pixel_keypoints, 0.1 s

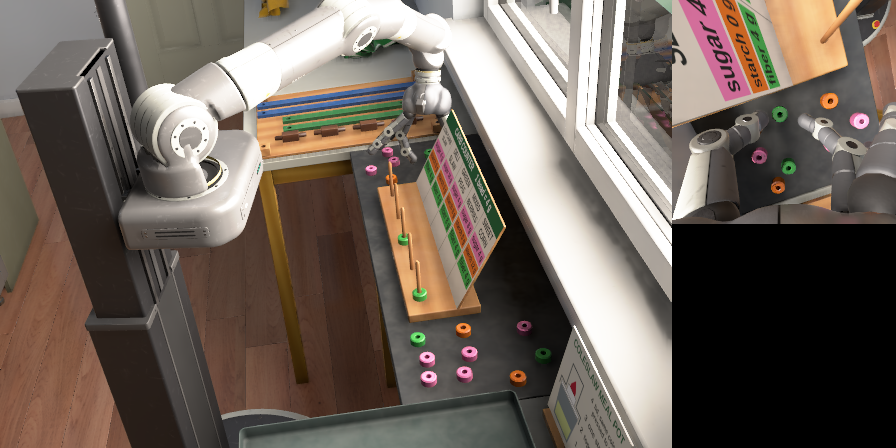R 213 -163 2000, 1 95 33, -95 -10 31, 40, tips 0 -33 176, 30 124 157, 0 30 178, -30 123 159. Camera 1083, -11 -82 -56

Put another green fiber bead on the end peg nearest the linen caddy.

R591328502602404502579401502t500500500i500500500m500500500r500502498
